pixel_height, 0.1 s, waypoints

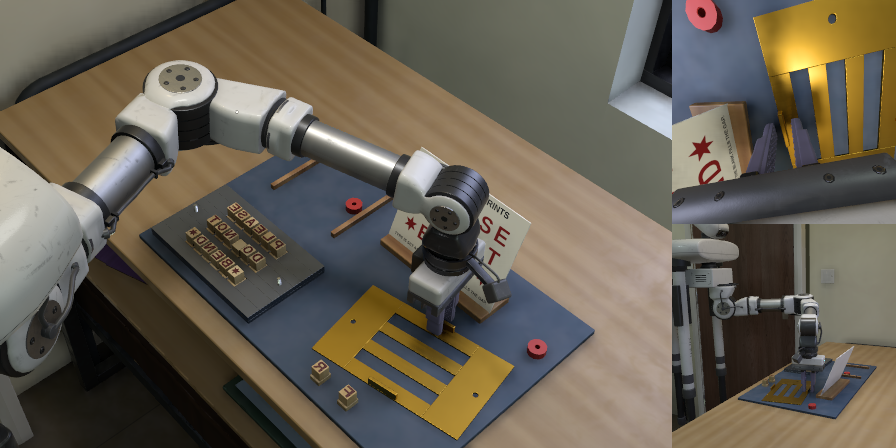R 141 1010 804, 0 100 0, -61 0 -79, 20. Base. Camera 1036, 0 72 70, 100 0 0

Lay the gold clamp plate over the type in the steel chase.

R440320021500499500500 B500500500
